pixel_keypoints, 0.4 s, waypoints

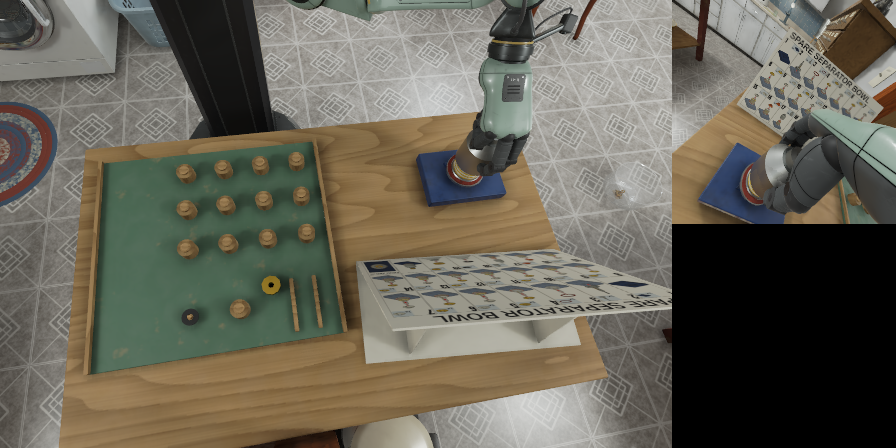R 282 -148 682, -6 35 94, 6 94 -34, 66, tips 20 13 149, 31 97 150, 8 98 150, -14 51 67. Base. Camera 707, 6 -35 -94

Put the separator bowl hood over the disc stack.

R679322504642360499650408507t501515499i499493500m500493499r500500500
